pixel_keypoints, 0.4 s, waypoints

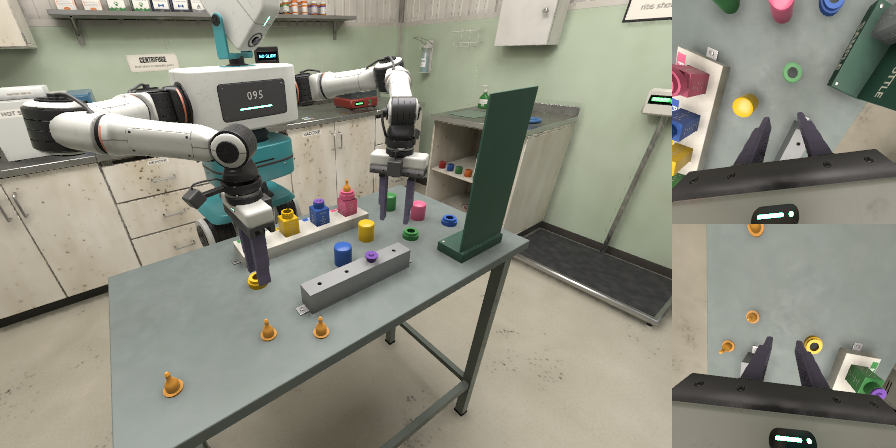R -158 97 638, 3 87 50, -59 -39 71, 42. L 152 -20 809, 2 88 48, 91 18 -37, 50. Base. Camera 485, -3 -87 -49

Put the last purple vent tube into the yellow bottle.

R417547397436640402421612409 L541449377553526382524517387 B500500500
